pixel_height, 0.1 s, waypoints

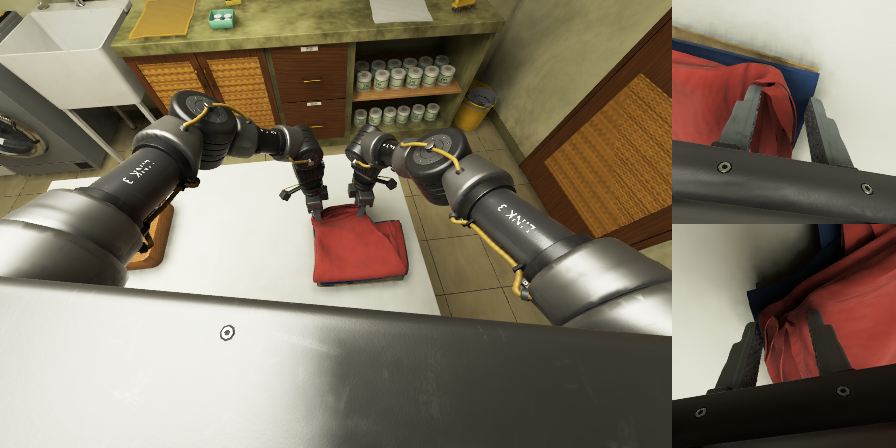R 79 726 448, -5 99 -9, 14 -9 -99, 40. L -63 726 431, 7 99 -8, -13 9 99, 40. Base. Head 5 62. Camera 785, 0 88 47, 100 0 0

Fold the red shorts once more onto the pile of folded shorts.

R356200056512501501500 L316204056513500502500 B499500500 E495499
